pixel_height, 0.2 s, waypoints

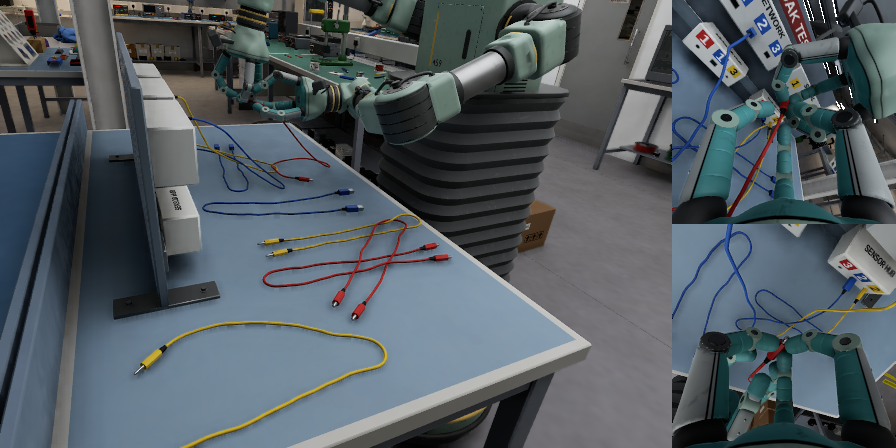R -197 198 936, -19 98 -6, -44 -3 90, 7, tips 0 -15 132, 9 5 131, -8 5 132. L -155 194 946, -95 3 -31, -3 -100 -1, 26, tips 0 21 146, 19 -11 147, -18 -10 147. Base. Camera 384, 4 46 89, 100 -8 0

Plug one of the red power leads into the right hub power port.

R237100187500500500493t500509494i498493497m504491495 L251099189500500500499t500500500i501500500m500500500
